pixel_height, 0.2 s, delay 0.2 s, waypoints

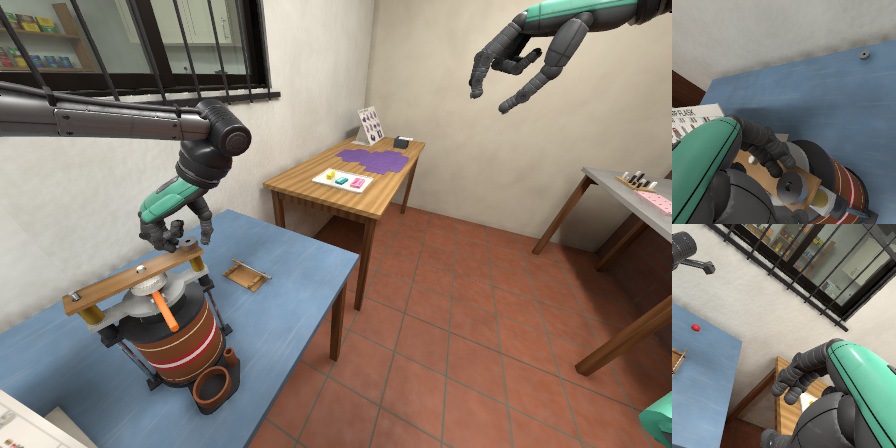R 235 20 383, -28 94 20, -75 -35 56, 30, tips 15 24 124, 24 69 126, 6 69 125, -10 40 66, -22 39 59. L -260 268 322, 0 100 0, 96 0 26, 38, tips 15 -20 124, 24 -73 126, 6 -73 126, -10 -40 66, -21 -39 59. Base. Head -19 27. Camera 568, 2 56 83, 100 -4 0

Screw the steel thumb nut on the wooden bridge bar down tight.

R493094549499500500501t500500500i500501500m500500500r500499498l500500500 L186240299500502500500t500500500m500500500r500500500l500500500 B500500500 E502501
